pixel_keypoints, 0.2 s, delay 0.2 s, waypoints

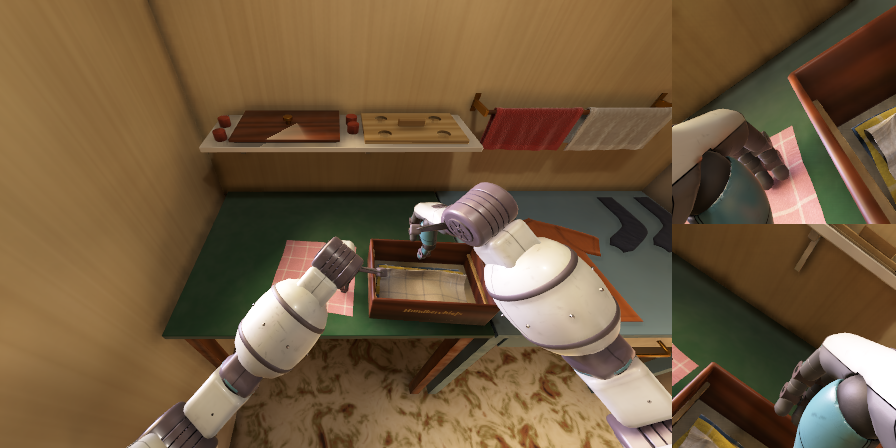R 218 52 671, 0 69 73, 0 -73 69, 36, tips 21 30 153, 30 87 155, 6 87 154. L 24 151 777, 0 70 72, 0 72 -70, 70, tips 21 -13 153, 30 -103 155, 6 -103 154. Base. Head 0 46. Camera 682, 0 -70 -72

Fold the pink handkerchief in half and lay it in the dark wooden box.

R594480498583539504580518495t500500500i500499500m500499500 L508538499507596497507554504t501503500i500500500m499500500 B501500500
